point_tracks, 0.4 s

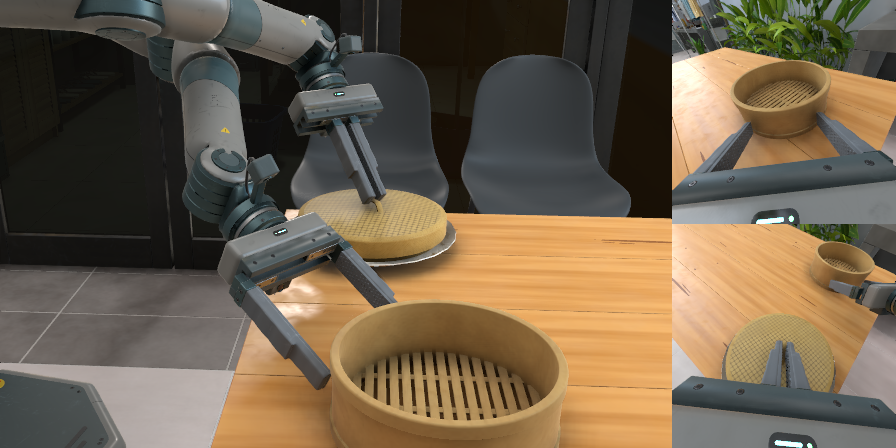R 51 -45 1082, 37 88 -30, -85 19 -48, 8. L 28 126 772, 63 66 -41, -70 26 -66, 119. Camera 1194, 0 -93 -38
0: (339.8, 120.3, 1.117)
1: (379.0, 189.6, 1.089)
2: (362.8, 192.9, 1.075)
10: (290.6, 266.1, 0.821)
11: (313.2, 374.0, 0.726)
12: (406.2, 322.9, 0.818)

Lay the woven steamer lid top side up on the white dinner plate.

0: (340.1, 122.0, 1.118)
1: (384.3, 190.4, 1.095)
2: (357.6, 196.1, 1.073)
10: (291.2, 266.9, 0.820)
11: (310.4, 376.9, 0.723)
12: (409.5, 322.2, 0.820)
